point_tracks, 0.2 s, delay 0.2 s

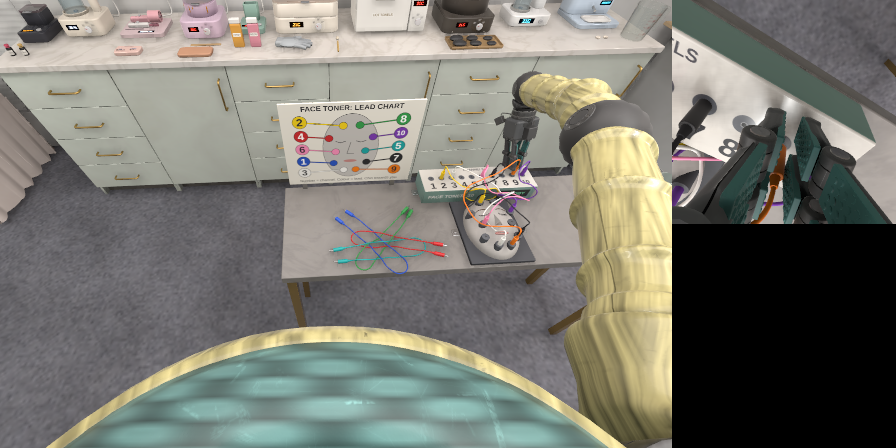R 578 -201 1040, 10 82 57, 95 -25 19, 11. Base. Camera 809, 0 -60 -80
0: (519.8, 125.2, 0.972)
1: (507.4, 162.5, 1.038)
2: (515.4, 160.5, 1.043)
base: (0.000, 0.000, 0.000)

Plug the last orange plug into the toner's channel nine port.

0: (517.6, 128.3, 0.983)
1: (506.1, 164.9, 1.049)
2: (512.7, 163.3, 1.054)
